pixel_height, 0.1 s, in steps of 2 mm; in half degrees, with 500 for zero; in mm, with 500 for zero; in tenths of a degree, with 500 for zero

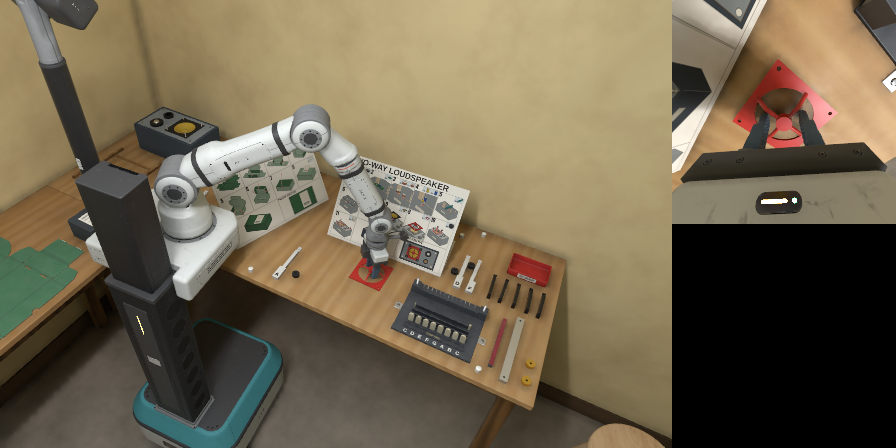R 179 1193 1071, -1 100 0, 27 0 -96, 42. Base. Camera 2012, 3 68 73, 100 -5 0

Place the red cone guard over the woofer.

R371268410500500500493 B500500500
